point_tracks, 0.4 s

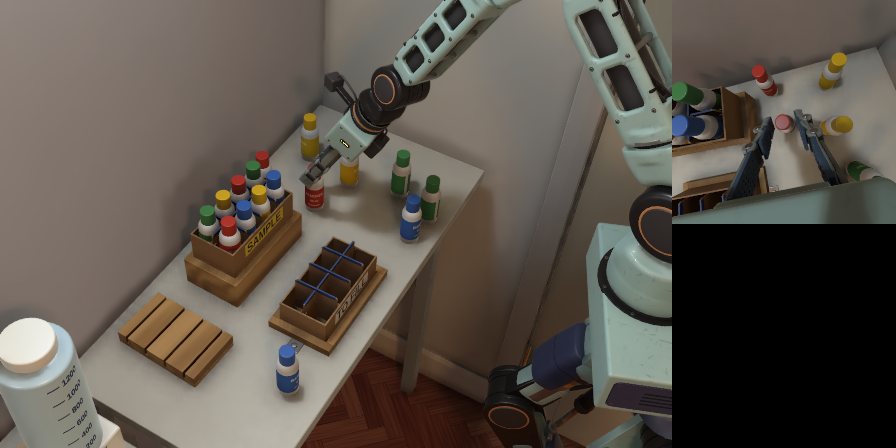R -32 -97 1518, -46 39 80, 49 -64 59, 38. Camera 1153, 3 -68 -74
0: (349.0, 134.6, 1.422)
1: (308.2, 177.2, 1.500)
2: (325.1, 157.3, 1.535)

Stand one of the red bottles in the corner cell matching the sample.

0: (348.9, 134.6, 1.422)
1: (311.1, 173.7, 1.506)
2: (322.2, 160.7, 1.529)
